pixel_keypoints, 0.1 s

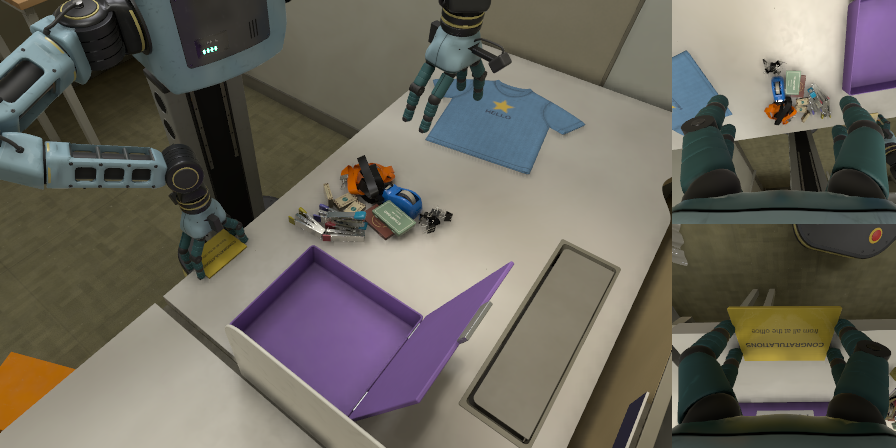R -249 57 998, 11 70 71, 63 -59 50, 101, tips 18 -58 131, 19 60 131, -19 59 132, -19 -58 132. L 180 -201 797, 0 64 77, -77 49 -41, 112, tips 19 66 131, 19 -66 131, -19 -66 131, -19 66 131. Base. Camera 1563, 0 -64 -77

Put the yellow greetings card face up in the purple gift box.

R363477500361564504399516496t500505501i500492502m500495502r500503500 L620218500579343500632297500
